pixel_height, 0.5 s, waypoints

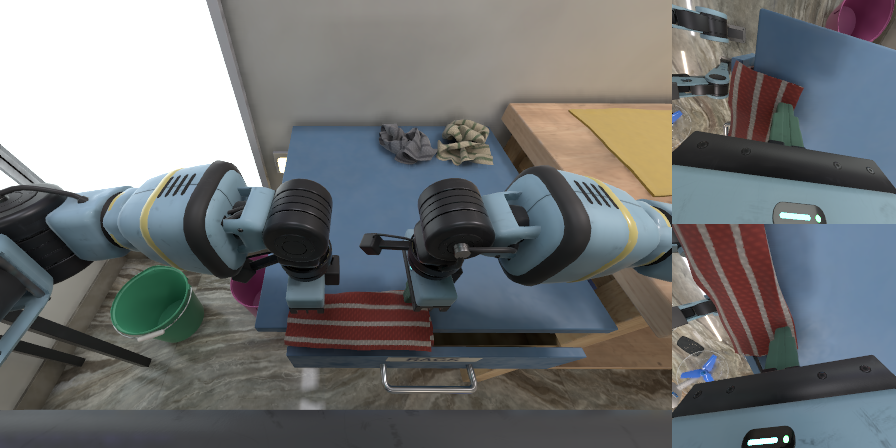R 131 436 183, 0 100 0, 0 0 100, 0. L -40 435 179, 0 100 -2, -1 2 100, 0. Base. Head 0 52. Camera 571, 0 79 62, 100 0 0

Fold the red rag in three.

R409275134500499500500 L316277135500499501500 B500500500
